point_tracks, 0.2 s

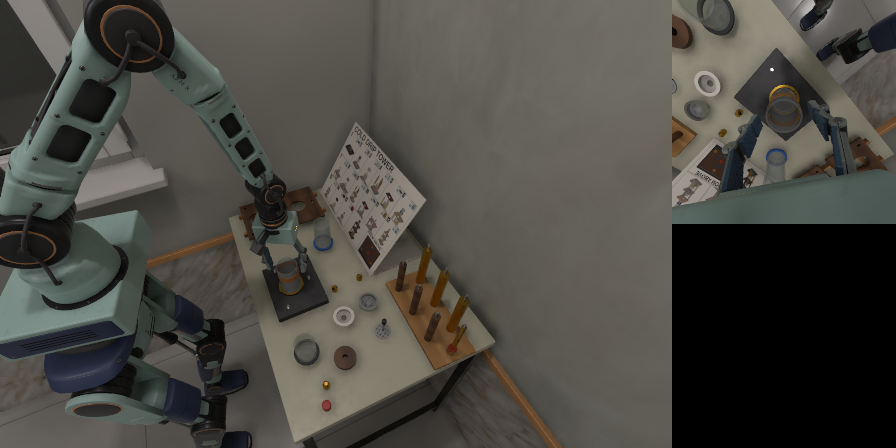R -136 109 907, 4 67 74, -99 -5 10, 81. Base. Camera 874, -4 -67 -74
0: (277.6, 234.6, 0.818)
1: (303.3, 264.2, 0.902)
2: (267.1, 261.7, 0.913)
base: (0.000, 0.000, 0.000)

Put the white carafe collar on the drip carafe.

0: (277.2, 230.3, 0.803)
1: (303.4, 260.8, 0.886)
2: (266.6, 258.4, 0.897)
